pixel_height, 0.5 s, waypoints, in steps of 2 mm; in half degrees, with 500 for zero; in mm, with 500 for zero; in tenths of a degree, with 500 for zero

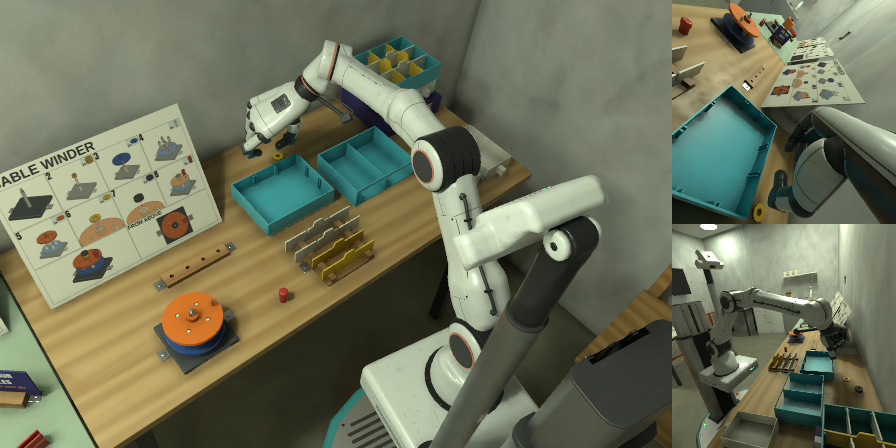R -95 1037 1090, -18 96 21, -84 -4 -54, 21, tips 24 37 155, 24 96 157, 9 62 106, -14 57 94, -30 55 85. Base. Camera 1913, 6 77 64, 100 -7 0

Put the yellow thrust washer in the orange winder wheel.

R276150402474528483499t500500500i500500500m500500500r500500500l501500499 B500500500
